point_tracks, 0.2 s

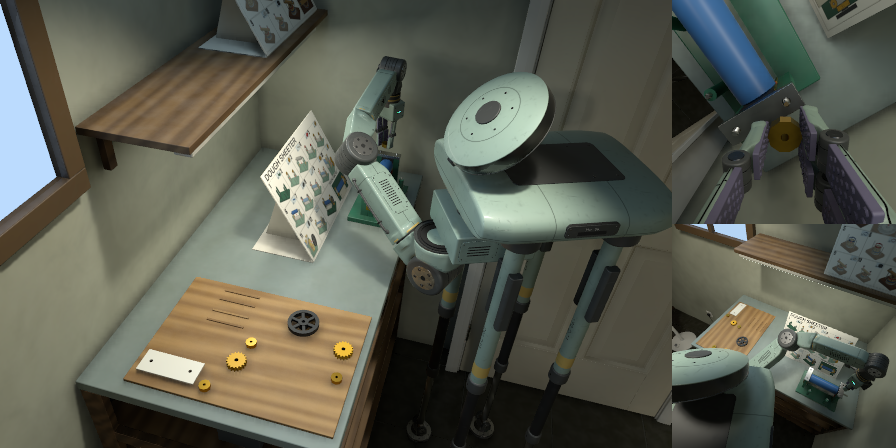R 165 -272 1840, -3 79 61, -66 -47 59, 24. Base. Camera 1082, 3 -79 -61
0: (388.3, 106.4, 1.767)
1: (390.1, 142.7, 1.827)
2: (380.5, 137.5, 1.853)
base: (0.000, 0.000, 0.000)

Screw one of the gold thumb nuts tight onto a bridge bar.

0: (387.1, 106.7, 1.765)
1: (387.9, 142.4, 1.828)
2: (380.4, 138.3, 1.848)
